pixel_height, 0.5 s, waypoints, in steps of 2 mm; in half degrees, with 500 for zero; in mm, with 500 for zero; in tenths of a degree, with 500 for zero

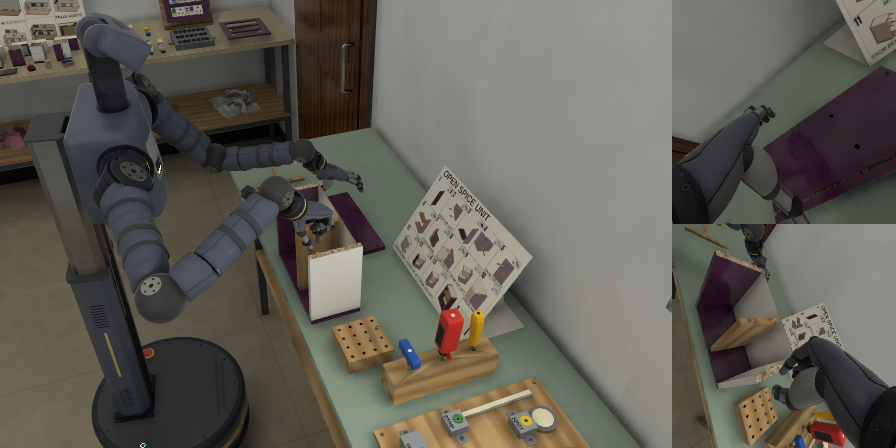R -44 936 1098, 16 98 -10, 52 0 85, 8, tips 15 30 124, 15 63 125, 6 43 74, -10 40 66, -22 39 60. L 12 1164 1581, 0 100 1, -93 1 -38, 96, tips 15 37 107, 21 -130 107, 4 -130 108, -13 -131 105, -31 -125 84. Base. Camera 2086, 0 63 78, 100 -1 0

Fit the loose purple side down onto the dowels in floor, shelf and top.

R313240575i500500500m500500500r500500500l500500500 L336203450500500500500t500500500i500500500m501500500r500500500l500500500 B500500500
